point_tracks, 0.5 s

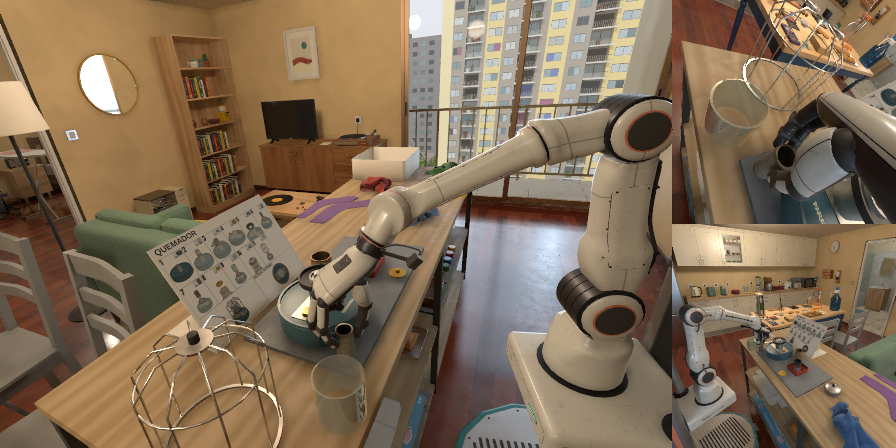R 18 240 735, 9 91 41, -95 20 -23, 35, tips 21 38 177, 34 93 178, 9 93 178, -14 57 94, -30 55 85. Camera 1426, -8 -91 -40
0: (338.9, 287.3, 0.685)
1: (355.1, 329.4, 0.741)
2: (331.5, 336.2, 0.728)
3: (0.021, 0.038, 0.177)
4: (0.034, 0.093, 0.178)
5: (0.009, 0.093, 0.178)
6: (-0.014, 0.057, 0.094)
7: (-0.030, 0.055, 0.085)

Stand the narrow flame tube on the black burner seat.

0: (338.8, 287.3, 0.685)
1: (351.4, 330.4, 0.739)
2: (335.2, 335.1, 0.730)
3: (0.021, 0.047, 0.175)
4: (0.033, 0.088, 0.177)
5: (0.009, 0.090, 0.177)
6: (-0.014, 0.057, 0.090)
7: (-0.029, 0.056, 0.081)
